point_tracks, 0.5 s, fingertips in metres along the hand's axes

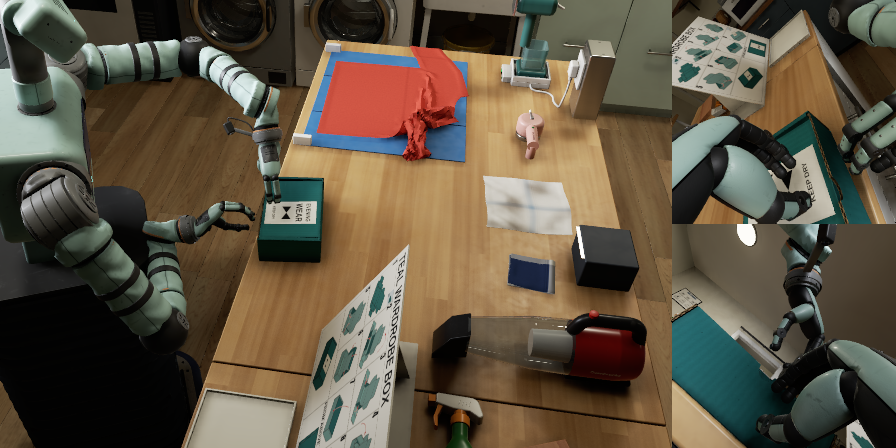R -201 -7 1535, 91 23 33, 39 -71 -59, 23, tips 13 21 105, 18 57 106, 3 57 105. L -146 -66 1500, -2 74 67, -29 -65 71, 24, tips 12 -21 104, 17 -58 105, 4 -57 105. Base. Camera 1966, 2 -74 -67
0: (194.1, 207.5, 1.495)
1: (243.2, 226.7, 1.548)
2: (249.2, 213.2, 1.523)
3 thumb: (0.013, 0.021, 0.105)
4 index: (0.018, 0.057, 0.106)
5 middle: (0.003, 0.057, 0.105)
10: (266.1, 149.0, 1.419)
11: (266.8, 187.1, 1.515)
12: (271.2, 199.3, 1.485)
13 thumb: (0.012, -0.021, 0.104)
14 index: (0.017, -0.058, 0.105)
15 middle: (0.004, -0.057, 0.105)
base: (0.000, 0.000, 0.000)

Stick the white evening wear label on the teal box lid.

0: (176.8, 180.7, 1.392)
1: (218.0, 218.1, 1.469)
2: (240.0, 188.1, 1.418)
3 thumb: (0.013, -0.006, 0.105)
4 index: (0.018, 0.087, 0.105)
5 middle: (0.003, 0.087, 0.106)
10: (268.1, 104.2, 1.468)
11: (265.3, 138.7, 1.580)
12: (276.8, 160.6, 1.517)
13 thumb: (0.012, 0.004, 0.104)
14 index: (0.018, -0.082, 0.105)
15 middle: (0.004, -0.082, 0.105)
